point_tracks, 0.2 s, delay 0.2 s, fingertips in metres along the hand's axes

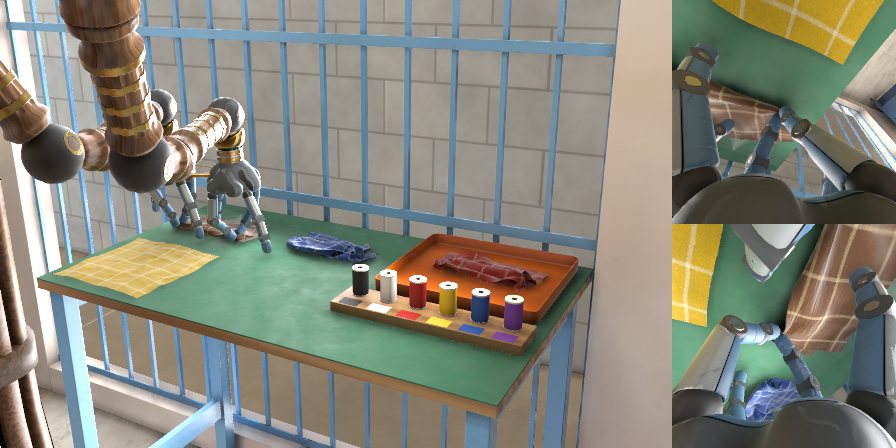R -226 18 1822, 7 91 40, 79 -29 53, 0, tips 0 -22 175, 116 0 177, 0 -4 172, -115 0 177. L -391 -12 1899, 7 91 40, -79 29 -54, 0, tips 0 4 181, 116 0 177, 0 -14 183, -116 0 177. Base. Camera 618, -2 -94 -33
0: (233.0, 183.1, 1.773)
1: (235.5, 231.9, 1.816)
2: (242.8, 229.4, 1.827)
3 thumb: (0.000, -0.022, 0.175)
4 index: (0.116, 0.000, 0.177)
5 middle: (0.000, -0.004, 0.172)
6 ring: (-0.115, 0.000, 0.177)
10: (168.1, 172.1, 1.851)
11: (171.9, 219.2, 1.893)
12: (179.3, 216.8, 1.904)
13 thumb: (0.000, 0.004, 0.181)
14 index: (0.116, 0.000, 0.177)
15 middle: (0.000, -0.014, 0.183)
16 ring: (-0.116, 0.000, 0.177)
base: (0.000, 0.000, 0.000)

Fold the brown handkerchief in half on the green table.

0: (233.1, 183.0, 1.773)
1: (229.1, 234.2, 1.807)
2: (249.3, 227.1, 1.836)
3 thumb: (0.000, -0.036, 0.178)
4 index: (0.142, 0.000, 0.161)
5 middle: (0.000, 0.029, 0.178)
6 ring: (-0.143, 0.000, 0.161)
10: (168.2, 172.4, 1.851)
11: (166.5, 221.3, 1.886)
12: (184.9, 215.3, 1.913)
13 thumb: (0.000, 0.033, 0.179)
14 index: (0.136, 0.000, 0.166)
15 middle: (-0.001, -0.033, 0.179)
16 ring: (-0.139, 0.000, 0.164)
